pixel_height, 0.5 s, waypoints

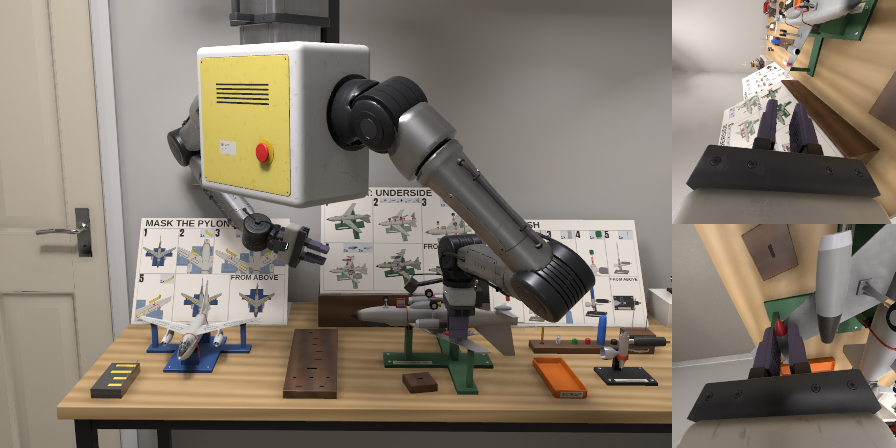R 259 516 1320, 0 100 -1, 1 1 100, 13. L -33 418 1575, 95 29 -14, -29 96 6, 19. Base. Camera 643, 0 21 98, 100 0 0

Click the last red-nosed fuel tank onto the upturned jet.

R456332121500500500487 L321254225 B500500500
